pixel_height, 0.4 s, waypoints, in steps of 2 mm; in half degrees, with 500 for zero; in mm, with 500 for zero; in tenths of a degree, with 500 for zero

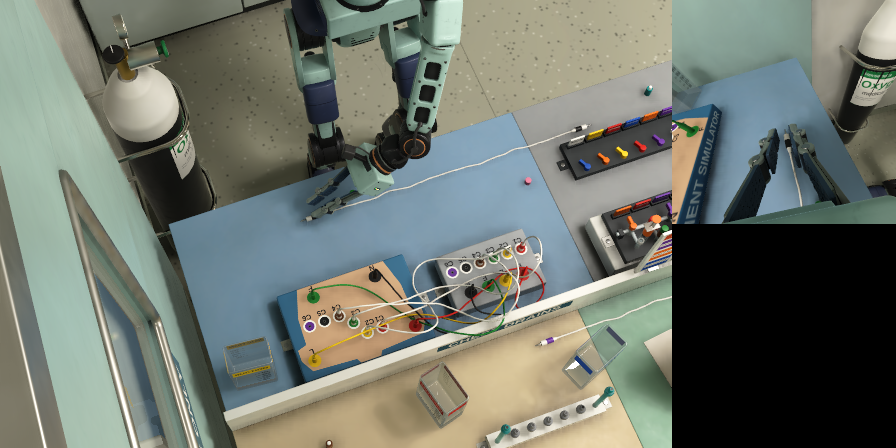R -84 1928 861, -73 64 -24, -32 0 95, 20. Base. Camera 2838, -2 92 39, 100 2 0

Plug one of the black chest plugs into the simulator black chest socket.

R319211434500498500498 B500500500
